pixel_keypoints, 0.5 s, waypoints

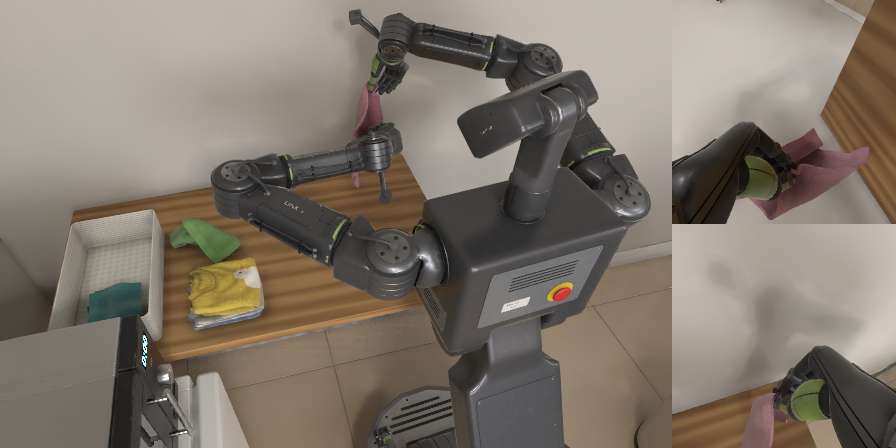R 92 -349 1223, -35 57 74, 46 -58 67, 0, tips 14 39 126, 21 52 126, 3 49 125, -12 47 121, -27 48 109. L 91 -193 1227, -43 -15 89, -87 32 -37, 0, tips 15 -38 125, 23 -52 126, 5 -49 126, -12 -47 122, -28 -49 109. Base. Camera 1863, -3 -71 -71

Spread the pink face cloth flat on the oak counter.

R554234506535299503537293504t504526490i499486494m501494497r500500500l500501500 L538382477519385488527384486t502476491i498513494m500507496r500500500 B500500500
